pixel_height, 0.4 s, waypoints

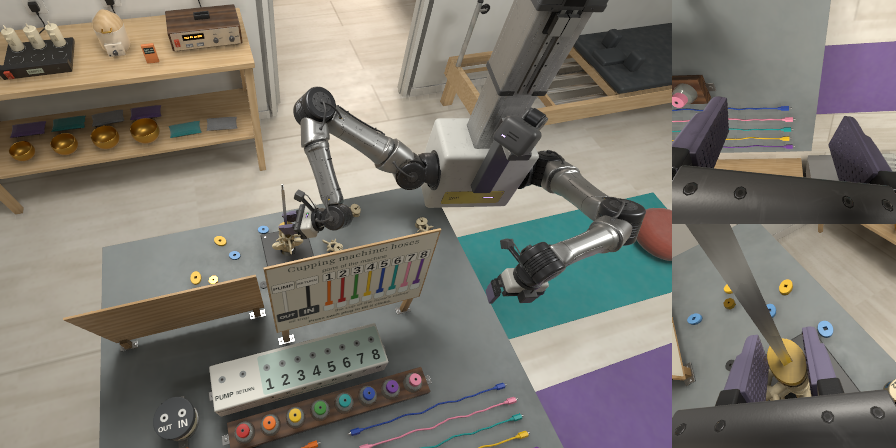R -94 1080 696, -88 45 13, 15 0 99, 34. L 503 975 431, 0 100 0, 100 0 6, 94. Base. Camera 1258, 5 84 54, 100 -5 0

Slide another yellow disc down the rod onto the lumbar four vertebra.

R286222177500500500518 L509293282 B500500500
